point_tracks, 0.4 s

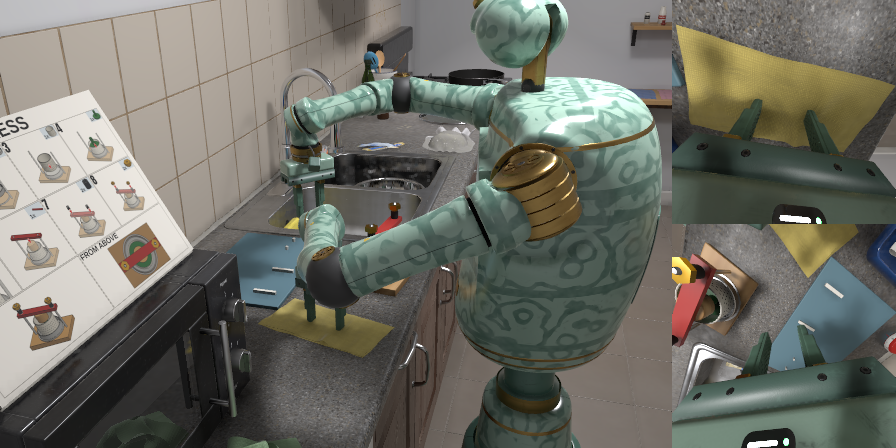R -59 -32 1464, 4 92 39, -89 21 -40, 38. L -22 197 1346, 3 92 39, 85 18 -49, 59. Base. Camera 726, -4 -92 -39
0: (305.8, 157.8, 1.418)
1: (320.5, 206.3, 1.476)
2: (297.2, 211.5, 1.452)
10: (322.4, 266.5, 1.300)
11: (340.9, 323.1, 1.327)
12: (308.5, 313.4, 1.366)
base: (0.000, 0.000, 0.000)

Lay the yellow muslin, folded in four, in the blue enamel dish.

10: (322.6, 267.9, 1.301)
11: (341.2, 324.4, 1.328)
12: (308.8, 314.7, 1.367)
